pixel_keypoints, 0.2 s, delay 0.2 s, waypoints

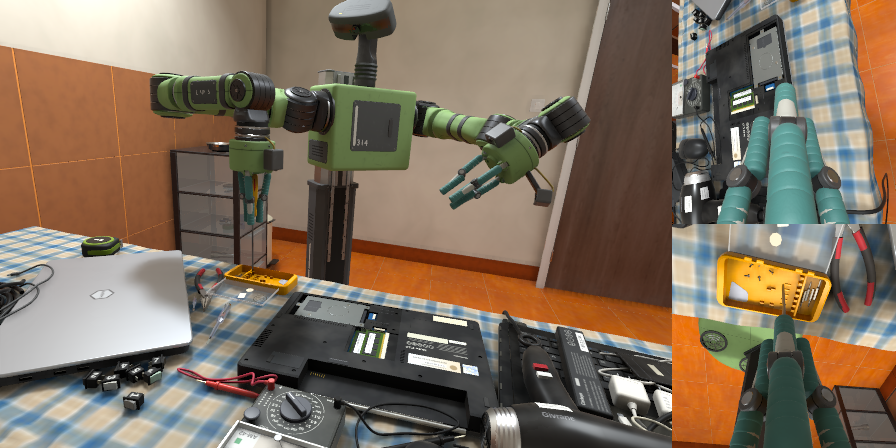R -161 -14 727, -6 96 27, -89 7 -46, 13. L 211 -50 675, -81 58 8, 3 -10 99, 24. Camera 340, 6 -96 -27

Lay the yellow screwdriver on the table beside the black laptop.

R421387497427480492417482500 L672398501612456501619457501
